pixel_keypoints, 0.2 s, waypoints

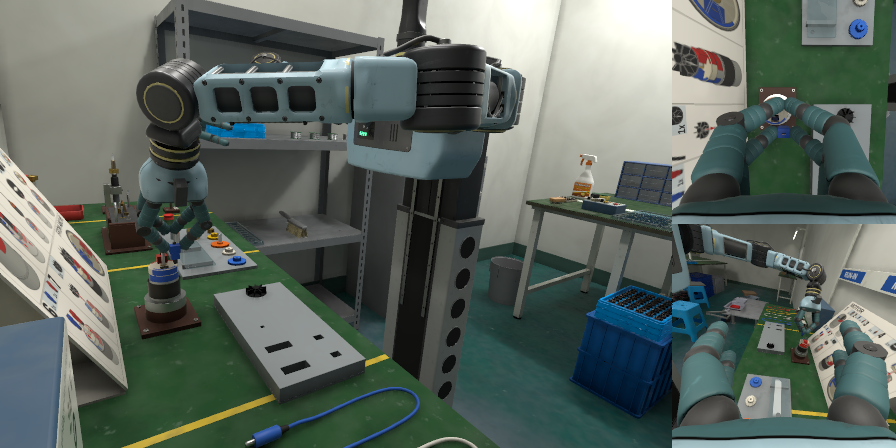R -310 -215 852, 53 32 -79, -81 -10 -58, 112, tips 19 -66 131, 19 66 131, -19 66 131, -19 -66 131. L -246 16 573, -28 76 59, 84 -10 53, 0, tips 18 7 130, 19 -7 130, -19 -14 131, -19 14 131. Base. Camera 323, 6 -96 -26

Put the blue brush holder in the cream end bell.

R350346500390366500330344500 L328416510333514507319516507t500498499i500503499m500504499r500496499 B500500500
